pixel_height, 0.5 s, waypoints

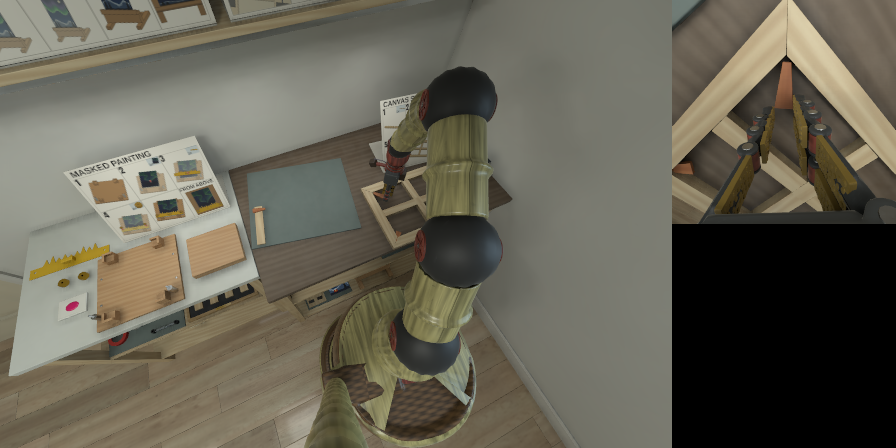R 215 877 603, 2 100 -1, 32 1 95, 22. Base. Camera 912, 0 88 47, 100 0 0

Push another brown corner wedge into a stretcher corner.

R386195025499501501499 B500501500
